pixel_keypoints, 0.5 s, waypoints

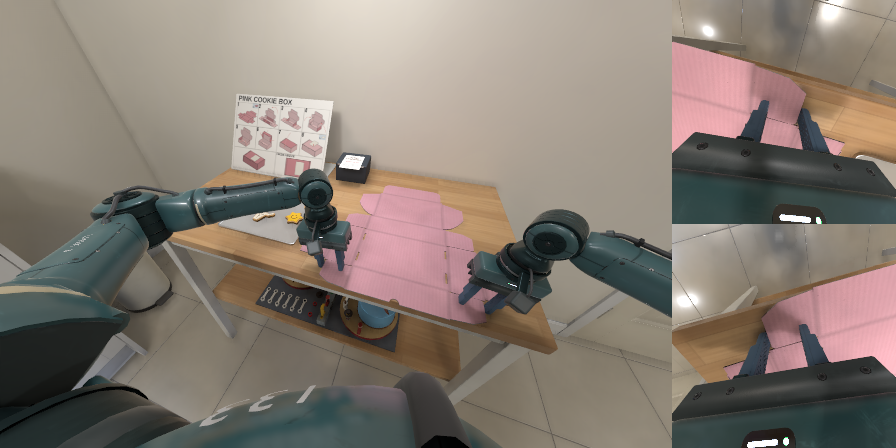R 295 165 470, -12 72 68, -93 -32 17, 42. L -13 97 551, 13 79 60, -94 -10 34, 42. Base. Head 19 40. Camera 446, 0 -77 -64

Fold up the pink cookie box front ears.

R678565488651623493624606489 L485499491486555488506559489 B500500500
